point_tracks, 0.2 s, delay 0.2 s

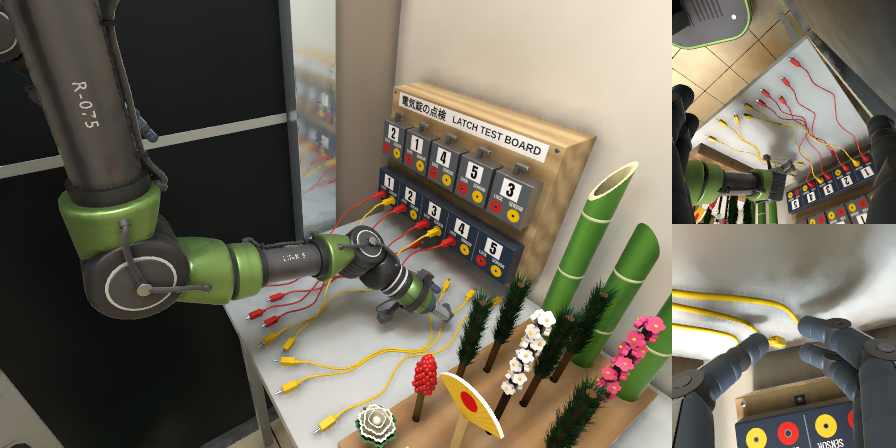R 207 154 771, 60 29 74, -50 -59 63, 22, tips 0 -21 145, 12 19 146, -12 19 147. L -344 -109 618, 21 75 62, 21 -66 72, 126, tips 0 75 145, 12 -74 147, -12 -74 147. Base. Camera 1370, 0 -83 -56
0: (409.8, 289.7, 0.682)
1: (444.0, 306.5, 0.758)
2: (430.0, 291.6, 0.784)
3: (0.000, -0.021, 0.145)
4: (0.012, 0.019, 0.146)
5: (-0.012, 0.019, 0.147)
10: (77.1, 83.5, 0.543)
11: (149.1, 134.1, 0.671)
12: (93.5, 181.8, 0.565)
13: (0.000, 0.075, 0.145)
14: (0.012, -0.074, 0.147)
15: (-0.012, -0.074, 0.147)
base: (0.000, 0.000, 0.000)

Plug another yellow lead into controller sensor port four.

0: (428.9, 271.8, 0.706)
1: (453.2, 288.0, 0.794)
2: (440.6, 272.5, 0.816)
3: (0.000, -0.020, 0.145)
5: (-0.012, 0.018, 0.147)
10: (77.4, 83.4, 0.544)
11: (149.3, 134.1, 0.671)
12: (93.8, 181.7, 0.565)
